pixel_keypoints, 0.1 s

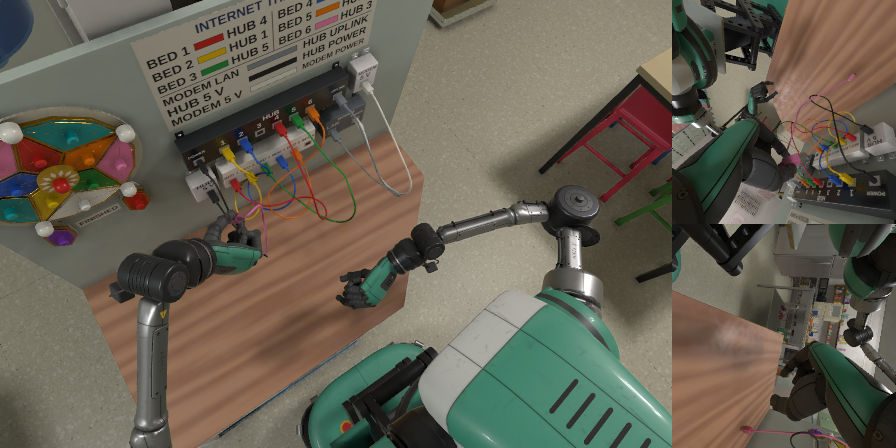R 17 147 987, -84 6 55, -20 89 -40, 17, tips 15 25 125, 15 69 125, 6 44 75, -10 41 66, -21 39 60. L -167 -4 724, 5 -71 70, -53 -62 -58, 1, tips 18 -34 124, 16 -56 125, 7 -45 62, -10 -43 56, -22 -42 51. Base. Camera 1099, 9 -39 -92

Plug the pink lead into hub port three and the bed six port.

R554596500t500500500i500500500m500500500r500500499l500500500 L386584456405483447411492446t501486495i502514495m500500501r500500500l501500501 B500500500
